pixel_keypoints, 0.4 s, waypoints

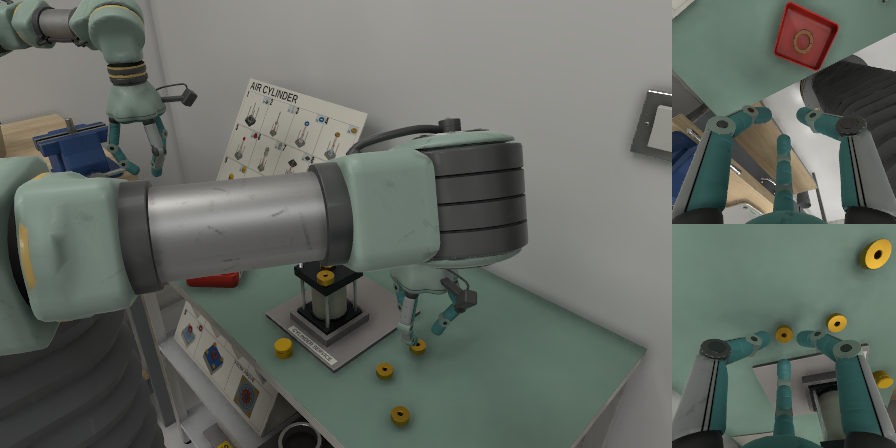R 127 156 748, 2 87 50, -100 0 5, 36, tips 0 -26 146, 22 13 147, -23 13 147. L -338 -107 890, 2 87 50, 70 34 -63, 34, tips 0 25 146, 21 -13 147, -22 -13 147. Base. Camera 566, -3 -86 -50

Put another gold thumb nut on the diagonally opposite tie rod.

R585587527596679525564679524t500500500i501500500m500500500 L299313500t500500501i500500500m500500500 B500500500
